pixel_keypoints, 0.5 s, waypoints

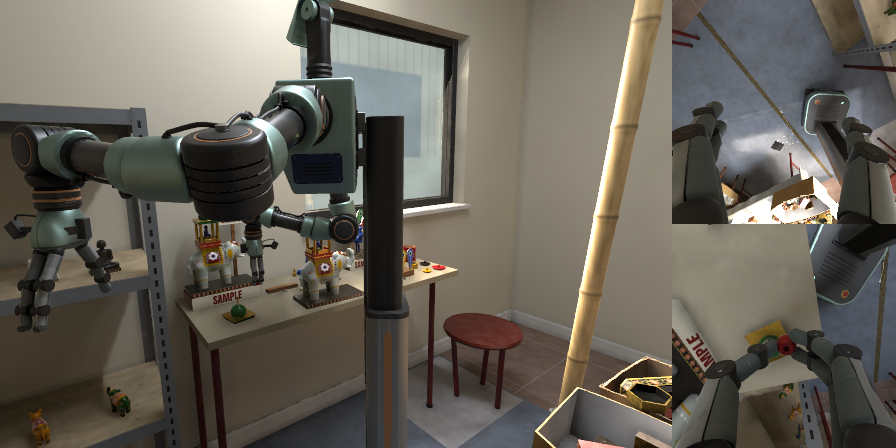R -277 194 1292, 3 98 18, 38 16 -91, 12, tips 0 -15 146, 12 14 146, -12 15 146. L -417 121 587, 1 98 18, 7 -18 98, 126, tips 0 75 145, 12 -74 147, -12 -74 147. Base. Camera 550, -2 -98 -17

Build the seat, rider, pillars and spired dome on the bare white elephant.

R397545509399593505400596513t500506498i500495498m500495498 L226502500268589500197642500 B500500500
